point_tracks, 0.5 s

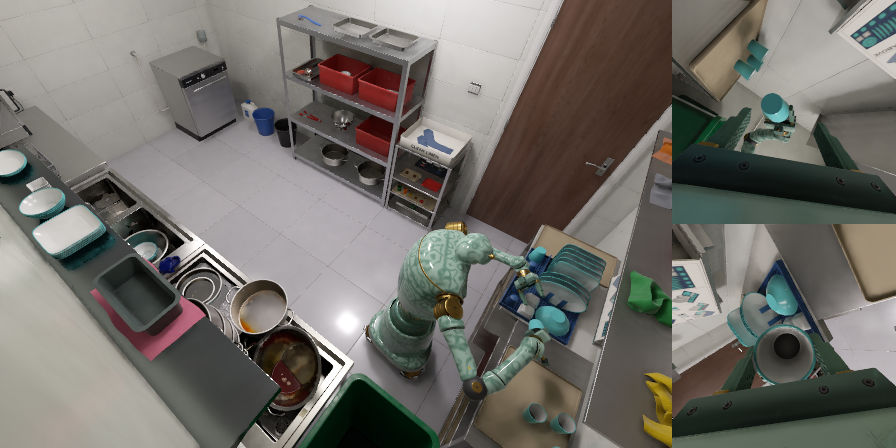R 929 505 1495, 62 -1 78, -58 66 47, 70. L 992 375 1637, -4 74 -67, 43 -59 -69, 88. Base. Camera 2499, 1 -65 -76
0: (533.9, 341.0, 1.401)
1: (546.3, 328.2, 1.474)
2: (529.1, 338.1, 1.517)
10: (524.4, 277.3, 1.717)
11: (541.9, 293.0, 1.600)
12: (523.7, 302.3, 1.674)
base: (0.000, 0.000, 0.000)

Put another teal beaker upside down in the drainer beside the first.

0: (535.8, 335.4, 1.423)
1: (548.0, 320.8, 1.491)
2: (533.2, 329.2, 1.536)
10: (521.3, 284.1, 1.700)
11: (541.1, 297.4, 1.578)
12: (522.7, 308.9, 1.638)
